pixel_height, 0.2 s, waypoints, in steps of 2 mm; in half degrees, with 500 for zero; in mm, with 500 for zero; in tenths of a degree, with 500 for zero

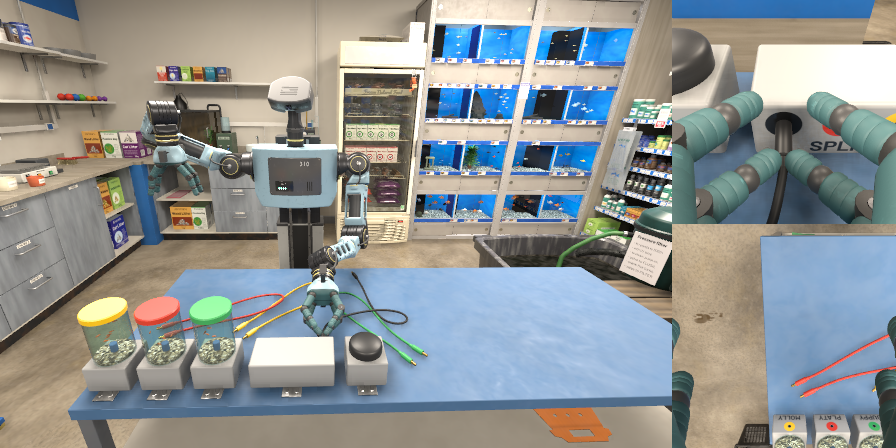R -484 246 927, 0 100 0, 100 0 5, 112, tips 19 -66 131, 19 66 131, -19 66 131, -19 -66 131. L -24 490 604, 3 31 -95, -100 1 -3, 24, tips 19 20 131, 19 -19 131, -19 -9 128, -19 8 128. Base. Camera 1411, 0 35 94, 100 -1 0

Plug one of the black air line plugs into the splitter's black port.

R175189582t500500500i500500500m500500500r500500500 L322324461500500500512t500506500i500494500m500476503r500525504 B500500500
